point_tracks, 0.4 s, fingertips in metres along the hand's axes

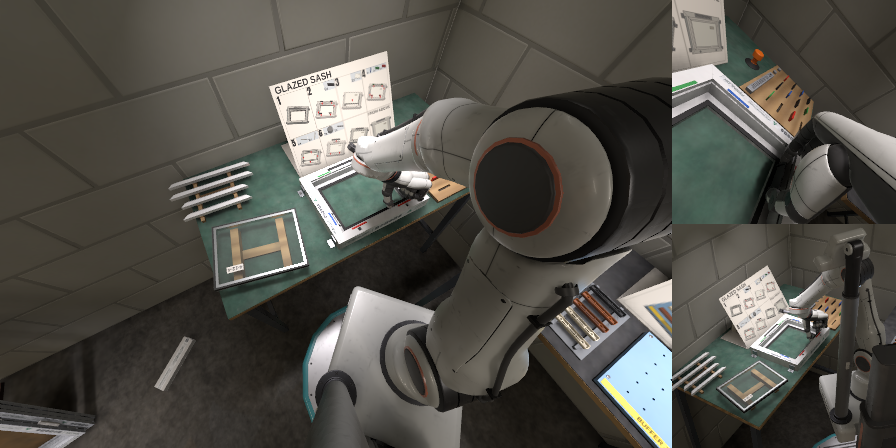R 209 -82 801, 8 56 82, 86 -45 22, 30, tips 21 31 176, 21 101 178, 9 64 89, -14 60 80, -31 59 72. Base. Camera 698, 0 -48 -87
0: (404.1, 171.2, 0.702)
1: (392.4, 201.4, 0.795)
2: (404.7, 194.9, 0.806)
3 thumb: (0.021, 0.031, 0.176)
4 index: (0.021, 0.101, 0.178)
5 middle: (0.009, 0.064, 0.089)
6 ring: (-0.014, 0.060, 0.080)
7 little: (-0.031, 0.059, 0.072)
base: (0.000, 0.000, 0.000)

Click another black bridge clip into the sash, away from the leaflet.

0: (404.3, 171.4, 0.701)
1: (392.0, 201.9, 0.794)
2: (405.4, 194.7, 0.806)
3 thumb: (0.021, 0.027, 0.176)
4 index: (0.021, 0.105, 0.178)
6 ring: (-0.015, 0.060, 0.080)
7 little: (-0.030, 0.059, 0.072)
